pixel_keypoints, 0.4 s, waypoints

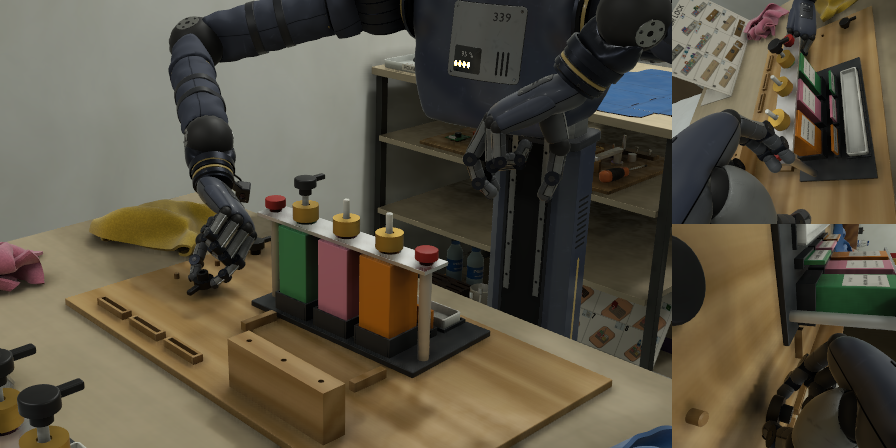R -176 71 1347, -41 85 -31, 82 20 -54, 11, tips 15 29 124, 15 66 125, 7 44 66, -10 41 58, -21 41 53. L 201 -41 1092, 0 94 35, 95 11 -29, 42, tips 15 -18 124, 24 -75 125, 6 -75 125, -10 -40 66, -21 -39 60. Base. Camera 1371, 0 -94 -35

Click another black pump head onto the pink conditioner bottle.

R390434454363557490371564492t501507498i501494499m500501499r500501499l500500500 L687284500706447500654440499t500500500i500500500m500500500r500500500l500500500
